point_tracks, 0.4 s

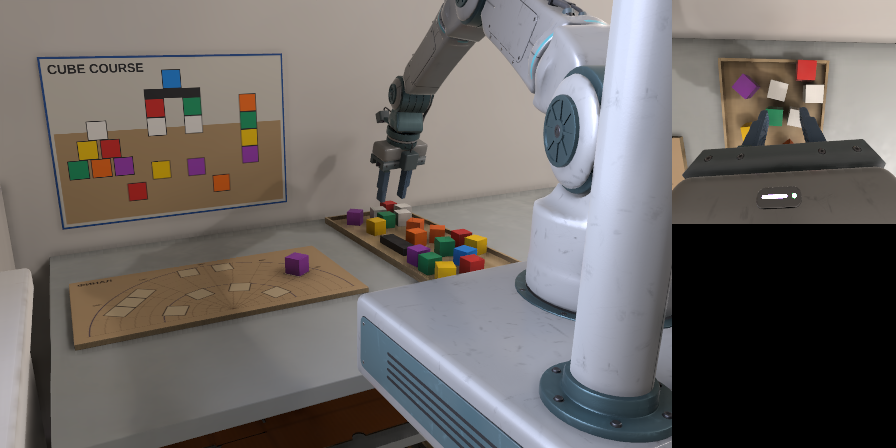R 121 -65 1284, -12 85 51, 85 -17 49, 44. Base. Camera 382, -1 -96 -29
0: (400.3, 141.8, 1.223)
1: (378.6, 195.1, 1.268)
2: (402.3, 190.7, 1.300)
base: (0.000, 0.000, 0.000)

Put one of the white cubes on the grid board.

0: (413.1, 142.6, 1.266)
1: (390.2, 192.3, 1.318)
2: (414.1, 189.0, 1.345)
